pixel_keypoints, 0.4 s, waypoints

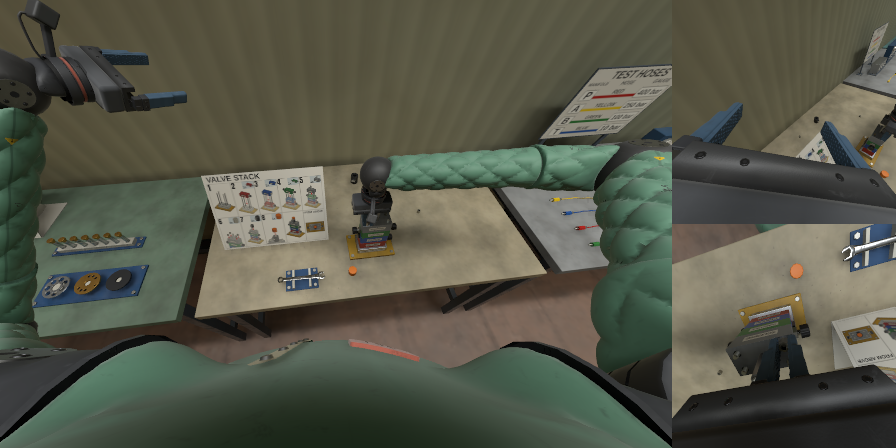R 105 -7 739, 0 57 82, -100 8 -5, 12. L -361 -300 460, 53 -48 69, 71 70 -6, 110. Base. Head 1 55. Camera 809, 0 -57 -82

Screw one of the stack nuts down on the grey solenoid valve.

R535459500532499493529493507 L248285500346312500304251500 B500500500
